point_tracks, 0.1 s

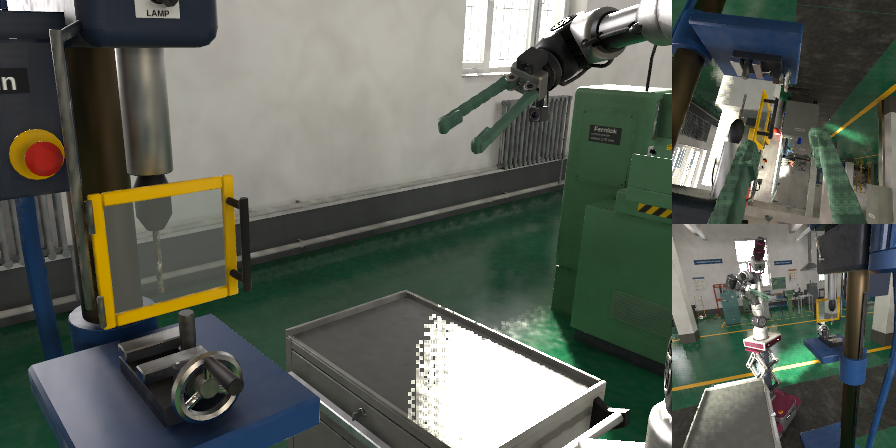R 190 -136 898, -75 60 -28, 63 53 -57, 50. Camera 1612, 0 -96 -30
0: (516.0, 88.6, 0.932)
1: (445.3, 121.6, 0.918)
2: (480.5, 142.1, 0.878)

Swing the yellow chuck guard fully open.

0: (494.5, 94.7, 0.901)
1: (419.8, 133.0, 0.905)
2: (450.4, 150.7, 0.855)
